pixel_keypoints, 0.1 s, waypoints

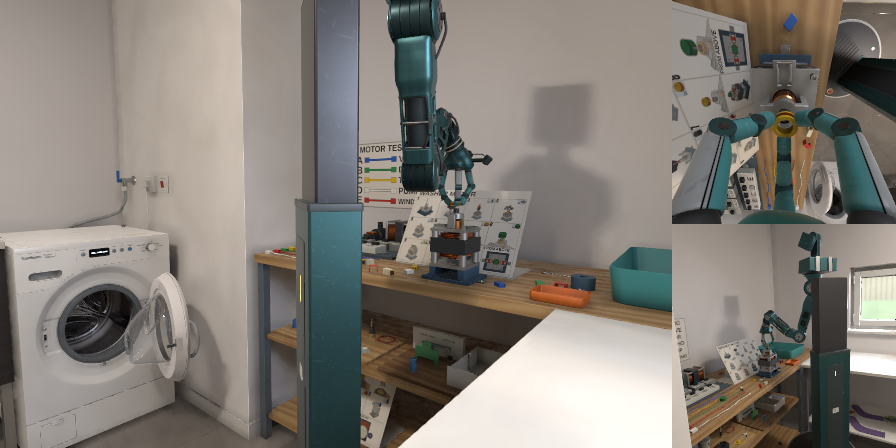R 363 -70 1266, 0 99 11, -94 4 -34, 26, tips 0 -21 152, 20 12 152, -17 10 152. Base. Camera 296, 0 -99 -10

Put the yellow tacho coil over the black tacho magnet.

R620407498623467499615467503t500506498i492494497m508496496 B500500500
